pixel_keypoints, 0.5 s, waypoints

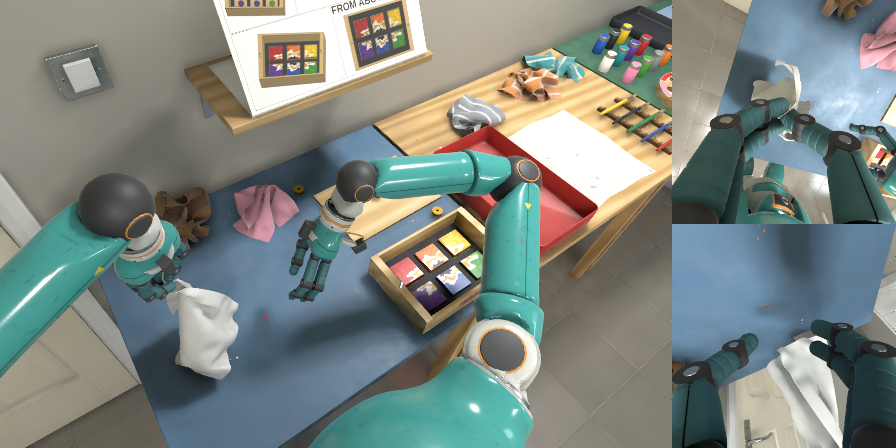R -73 107 851, -46 75 47, 21 60 -77, 50, tips 0 -34 146, 12 33 147, -12 33 147. L -256 82 679, -12 43 90, 59 -70 41, 0, tips 0 5 145, 12 -3 146, -12 -5 147. Base. Camera 862, 3 -63 -78

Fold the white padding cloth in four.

R502510527457559500474601508t500500500i500500500m500500500 L305515442332546458319563457t500478486i500517491m500517491
